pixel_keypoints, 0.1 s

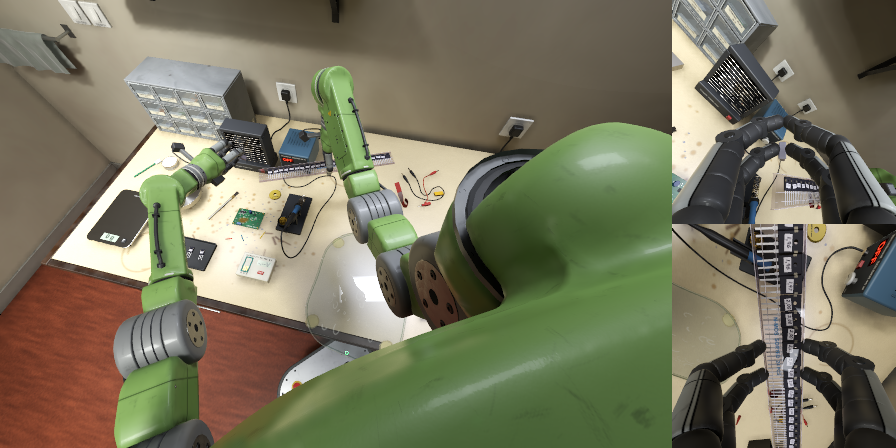R -7 -182 821, 0 49 87, -17 -86 49, 37, tips 19 -27 146, 18 26 146, -18 27 146, -18 -27 146. L -294 -207 766, 29 -58 76, 64 -47 -61, 0, tips 18 5 146, 18 -8 146, -18 -12 147, -18 9 147. Head -32 60. Camera 845, 0 -49 -87

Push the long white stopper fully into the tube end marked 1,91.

R496364499498418504495402495t500536481i500451469m500450468r500549471 L370426528399390511397401521t500498499i500503499m500506498r500494498
